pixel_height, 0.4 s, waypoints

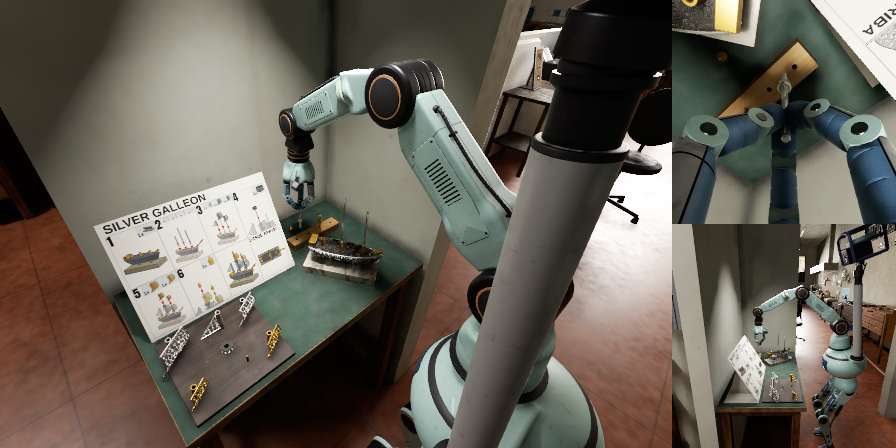R -83 539 817, 0 100 1, -86 -1 51, 1, tips 0 -7 146, 8 4 146, -8 4 146. Base. Camera 705, 3 60 80, 100 -5 0

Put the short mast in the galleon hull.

R316200213498510500499t500508496i489494493m511494493
